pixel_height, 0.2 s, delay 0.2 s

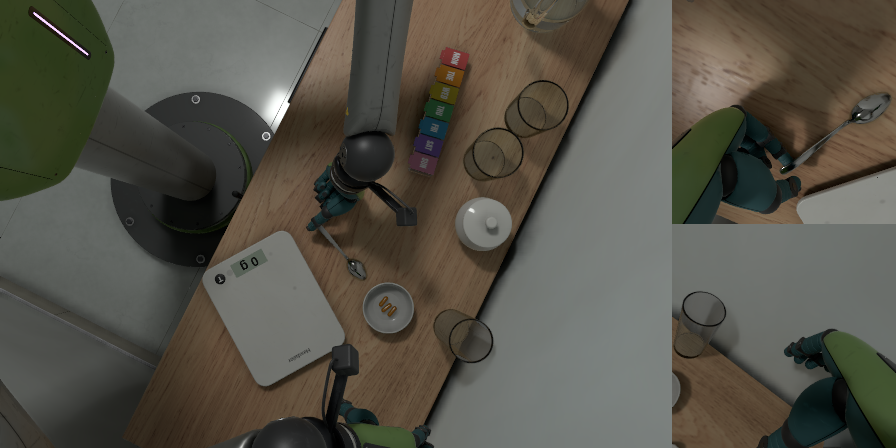R 57 742 -224, 0 100 0, 93 0 -36, 96, tips 15 -12 123, 21 106 124, 4 106 125, -13 107 122, -28 104 102. L -32 953 41, -64 53 -56, -40 -85 -36, 4, tips 15 -33 125, 16 -60 126, 7 -44 75, -10 -40 66, -21 -39 60. Camera 976, 0 100 4, 100 0 0

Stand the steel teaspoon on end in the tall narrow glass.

R380419233 L317221023500500500496t500490499i501510499m500500500r500500500l500500500
